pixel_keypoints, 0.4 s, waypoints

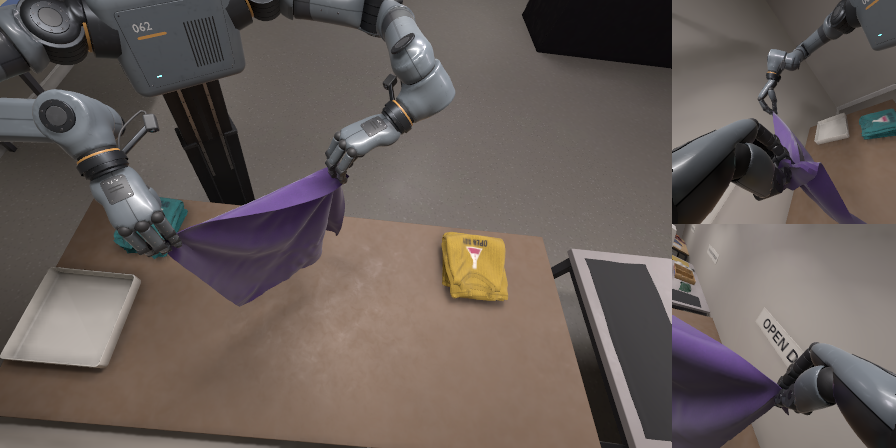R -287 28 545, 11 65 75, 55 59 -59, 0, tips 17 43 124, 24 53 126, 6 50 126, -13 48 121. L 8 -116 652, -35 59 73, 80 -22 56, 0, tips 16 -45 120, 25 -59 124, 6 -58 123, -13 -54 121. Base. Camera 1085, 7 -49 -87

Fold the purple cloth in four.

R293446500t504531485i498481492m500490495r499500500 L527344500t504483492i499514494m500506497r500500500 B500500500
